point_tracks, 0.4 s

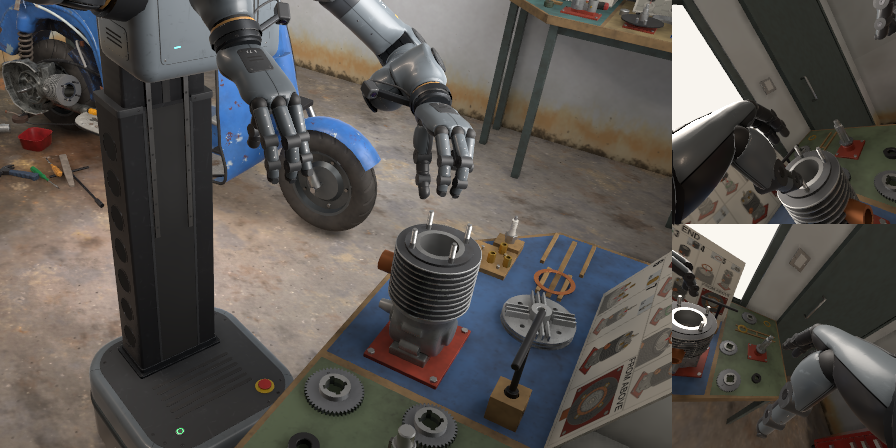R -78 -91 874, -1 89 46, 54 39 -74, 96, tips 17 -13 122, 29 106 123, 6 107 125, -18 107 121. L 145 -53 985, -5 100 -2, -35 0 94, 55, tips 16 -11 124, 27 -82 125, 6 -82 125, -13 -40 67. Base. Camera 755, 9 -83 -55
0: (270.9, 58.5, 0.819)
1: (253.2, 138.6, 0.917)
2: (296.5, 166.9, 0.831)
3: (0.017, -0.013, 0.122)
4: (0.029, 0.106, 0.123)
5: (0.006, 0.107, 0.125)
6: (-0.018, 0.107, 0.121)
10: (439.2, 103.7, 0.987)
11: (422.9, 187.5, 1.020)
12: (448.0, 185.0, 0.950)
13: (0.016, -0.011, 0.124)
14: (0.027, -0.082, 0.125)
15: (0.006, -0.082, 0.125)
16: (-0.013, -0.040, 0.067)
base: (0.000, 0.000, 0.000)

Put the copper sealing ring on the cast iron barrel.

0: (269.7, 58.2, 0.819)
1: (252.1, 138.3, 0.917)
2: (295.3, 166.7, 0.831)
4: (0.029, 0.106, 0.124)
10: (439.8, 100.9, 0.984)
11: (423.2, 185.2, 1.018)
12: (449.0, 182.4, 0.946)
13: (0.017, -0.011, 0.124)
14: (0.027, -0.083, 0.125)
15: (0.006, -0.083, 0.125)
